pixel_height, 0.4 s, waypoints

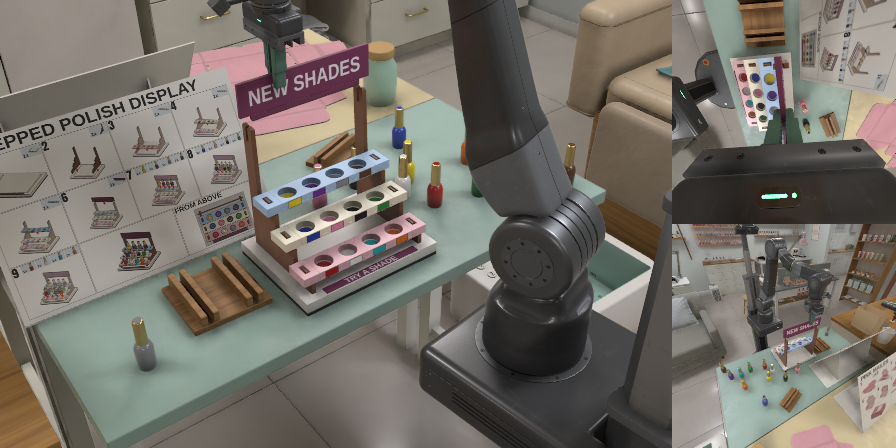R -116 582 1223, 0 100 0, -58 0 82, 5. Base. Camera 921, -2 58 81, 100 3 0

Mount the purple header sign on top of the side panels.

R276083330500500500495 B500500500
